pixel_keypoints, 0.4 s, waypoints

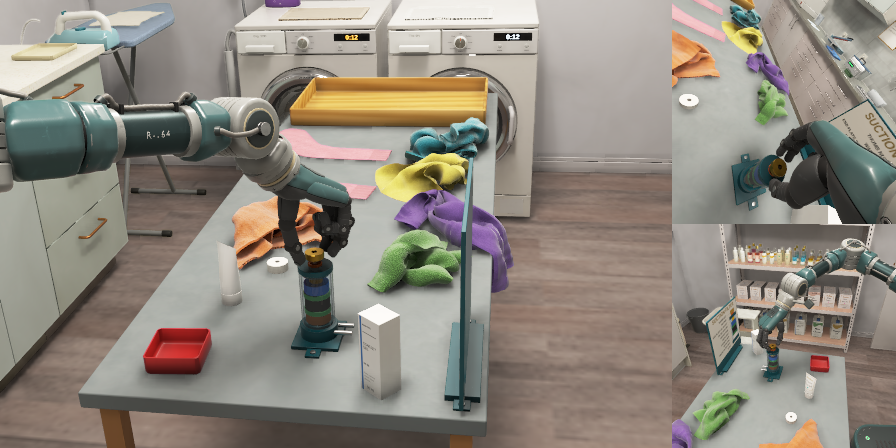R -29 34 1134, 4 91 41, 80 -28 54, 31, tips 15 23 124, 24 70 125, 6 70 125, -10 40 62, -22 40 57. Base. Camera 629, -5 -91 -41

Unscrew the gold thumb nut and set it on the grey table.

R472409500460537513495535488t500500500i500500500m500500499r500500504l500499503 B499500500
